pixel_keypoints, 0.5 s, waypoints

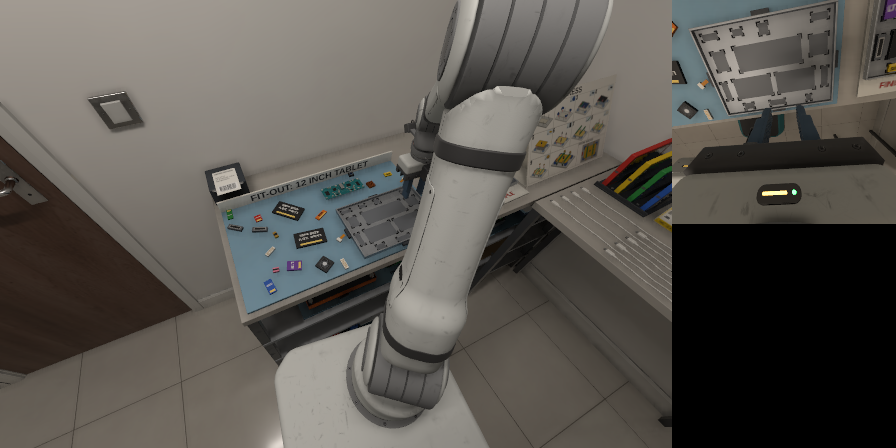R 212 -90 748, 1 63 78, 94 -28 22, 35. Base. Head -17 52. Camera 697, 0 -62 -78

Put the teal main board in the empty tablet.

R521386695513435676525429671 B500500500
